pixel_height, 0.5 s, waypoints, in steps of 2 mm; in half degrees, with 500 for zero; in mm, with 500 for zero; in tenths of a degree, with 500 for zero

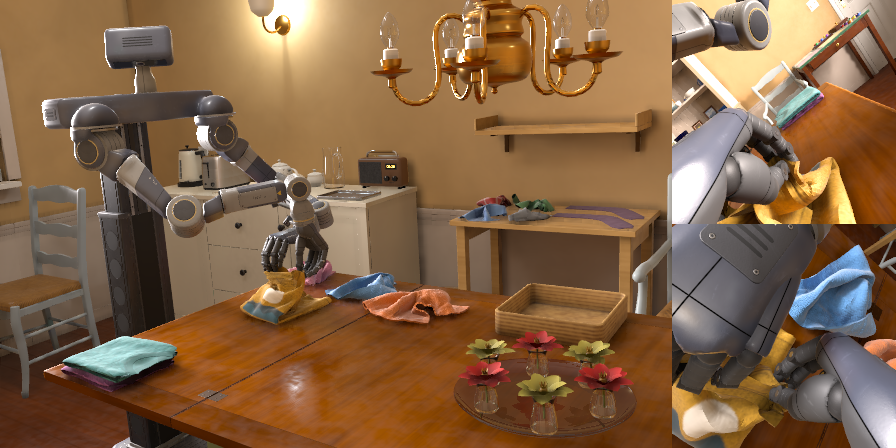R -130 486 1808, -33 87 -36, 61 49 63, 0, tips 19 48 124, 25 61 125, 7 56 127, -13 52 122, -27 53 109. L -221 488 1879, -35 86 -39, 59 52 62, 0, tips 13 -53 118, 24 -56 124, 4 -61 126, -12 -53 122, -28 -55 109. Base. Camera 1362, -1 19 98, 100 7 0

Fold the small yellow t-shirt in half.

R306282420493500505501t503541472i494477489m498483491r500500500l500500500 L276277420495500505500t508474482i496521489m501515493r500500500l500500500 B500500500
